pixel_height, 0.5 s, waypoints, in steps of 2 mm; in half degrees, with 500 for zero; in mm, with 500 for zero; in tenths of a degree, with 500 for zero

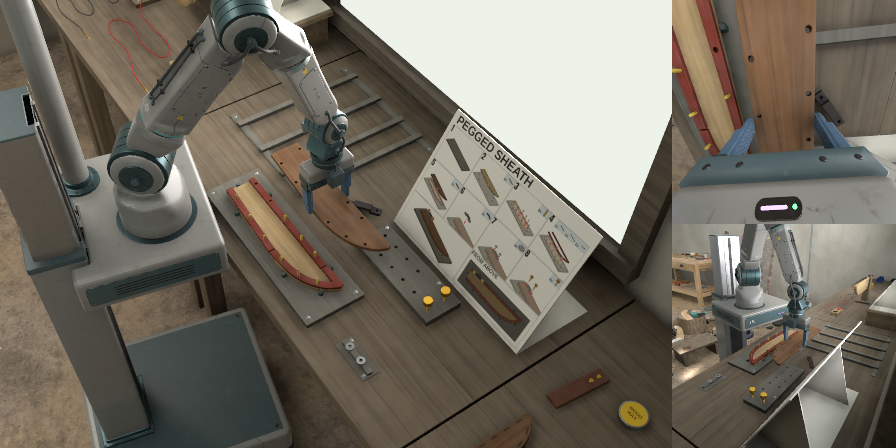R -30 1314 1232, -1 100 1, 84 0 55, 84. Base. Camera 2190, -1 75 66, 100 1 0

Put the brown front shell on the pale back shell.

R326207437499499500490 B500500500
